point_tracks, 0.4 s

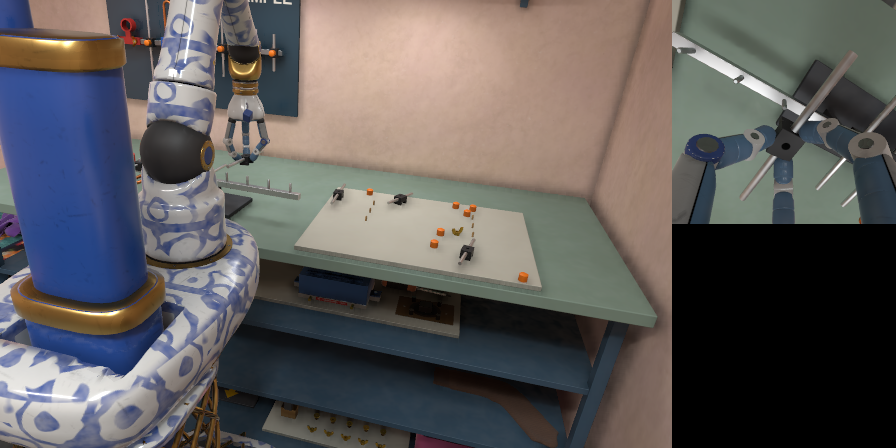R -221 -172 1200, -5 91 40, -95 -17 26, 24, tips 0 -17 146, 21 11 146, -18 10 147. Base. Camera 500, 6 -91 -41
0: (244.8, 104.9, 1.151)
1: (254.0, 155.0, 1.194)
2: (237.8, 152.6, 1.205)
3: (0.000, -0.017, 0.146)
4: (0.021, 0.011, 0.146)
5: (-0.018, 0.010, 0.147)
base: (0.000, 0.000, 0.000)

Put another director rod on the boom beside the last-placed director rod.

0: (223.9, 102.9, 1.161)
1: (230.7, 152.3, 1.206)
2: (220.1, 150.7, 1.213)
3: (0.000, -0.005, 0.140)
4: (0.003, 0.004, 0.138)
5: (0.001, 0.001, 0.137)
